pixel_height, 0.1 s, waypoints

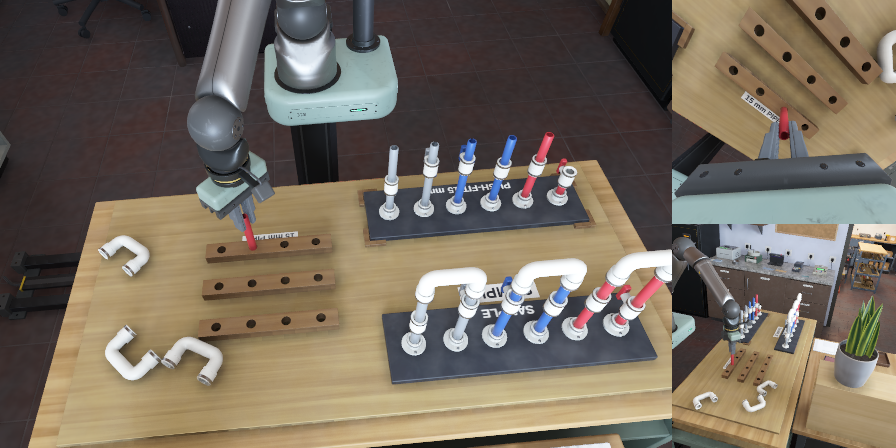R -186 686 531, 0 100 0, -64 0 -76, 13. Base. Camera 803, -3 80 60, 100 4 0

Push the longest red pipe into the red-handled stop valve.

R243215127500500499487 B500500500
